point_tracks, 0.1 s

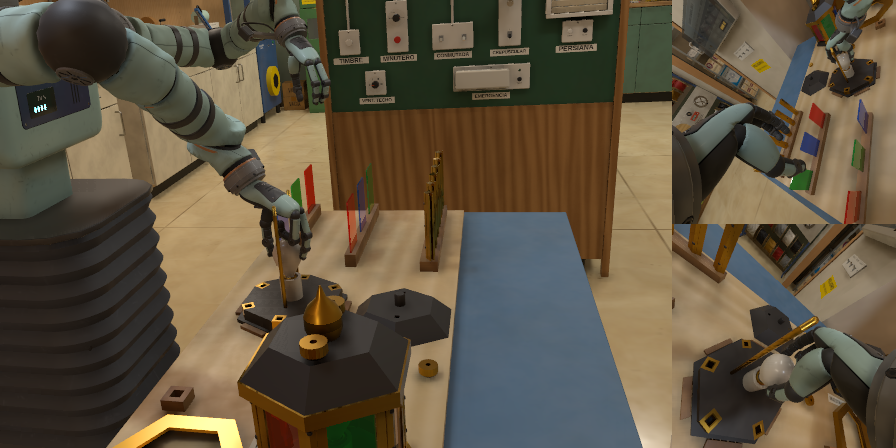R -74 41 983, 8 93 36, 87 11 -48, 25, tips 8 14 104, 15 64 105, 5 38 53. L -53 -243 1234, 8 94 34, -64 -22 74, 42, tips 12 -12 105, 17 -67 106, 3 -66 105. Base. Camera 491, -8 -93 -35
0: (278.2, 174.8, 0.940)
1: (274.5, 248.2, 0.993)
2: (299.0, 252.1, 0.972)
3: (0.008, 0.014, 0.104)
4: (0.015, 0.064, 0.105)
5: (0.005, 0.038, 0.053)
10: (301.4, 31.0, 1.192)
11: (297.8, 94.9, 1.256)
12: (317.3, 97.3, 1.211)
13: (0.012, -0.012, 0.105)
14: (0.017, -0.067, 0.106)
15: (0.003, -0.066, 0.105)
base: (0.000, 0.000, 0.000)

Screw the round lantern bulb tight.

0: (277.9, 174.6, 0.940)
1: (279.0, 248.3, 0.991)
2: (293.8, 251.7, 0.974)
3: (0.018, 0.032, 0.101)
4: (0.015, 0.047, 0.101)
10: (301.3, 31.2, 1.193)
11: (297.7, 95.1, 1.257)
12: (317.2, 97.4, 1.211)
